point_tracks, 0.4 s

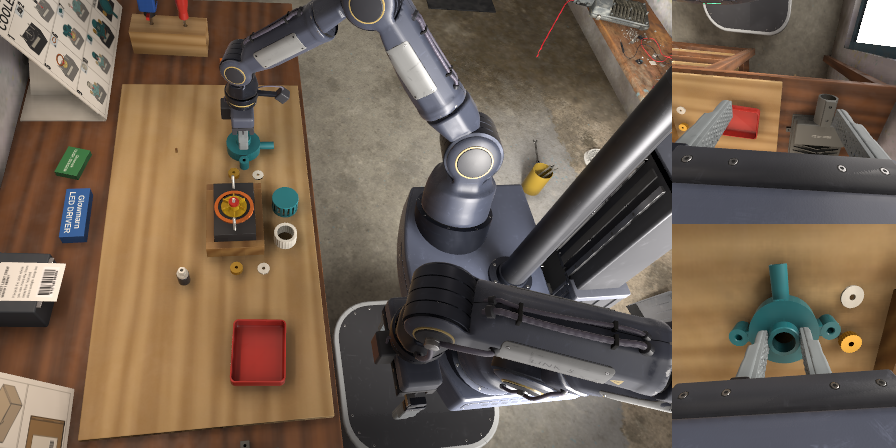R -215 -200 1226, -12 52 85, 13 85 -51, 33. L 80 200 734, -12 52 84, 12 85 -51, 110. Base. Camera 1013, 12 -52 -84
0: (240.8, 99.4, 1.124)
1: (241.7, 127.8, 1.239)
2: (242.5, 145.5, 1.212)
10: (414.3, 337.6, 0.632)
11: (401.3, 415.6, 0.701)
12: (385.0, 322.6, 0.767)
base: (0.000, 0.000, 0.000)

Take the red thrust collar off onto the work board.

0: (240.7, 99.9, 1.124)
1: (241.5, 125.9, 1.243)
2: (242.6, 148.2, 1.209)
10: (414.0, 337.4, 0.633)
11: (401.1, 415.4, 0.701)
12: (384.8, 322.4, 0.767)
